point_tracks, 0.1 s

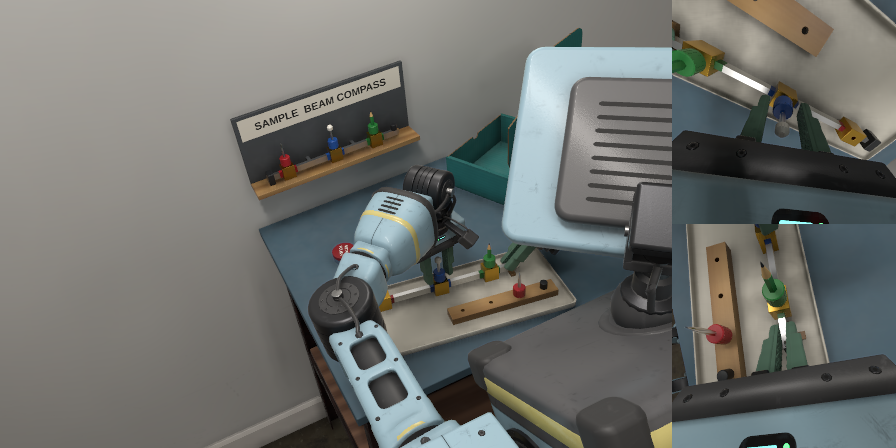R 345 75 1214, -49 75 44, -21 -59 78, 7. L 199 95 1191, 18 76 62, -87 42 -26, 35. Base. Camera 898, -17 -77 -62
0: (547.6, 215.0, 1.161)
1: (511.7, 265.3, 1.203)
2: (505.7, 256.5, 1.224)
10: (432.0, 224.9, 1.116)
11: (425.4, 278.1, 1.183)
12: (448.8, 265.5, 1.198)
base: (0.000, 0.000, 0.000)

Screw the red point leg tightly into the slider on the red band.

0: (547.5, 215.0, 1.161)
1: (510.8, 264.1, 1.206)
2: (506.4, 257.6, 1.222)
10: (433.2, 225.0, 1.115)
11: (425.7, 278.8, 1.182)
12: (450.7, 265.2, 1.198)
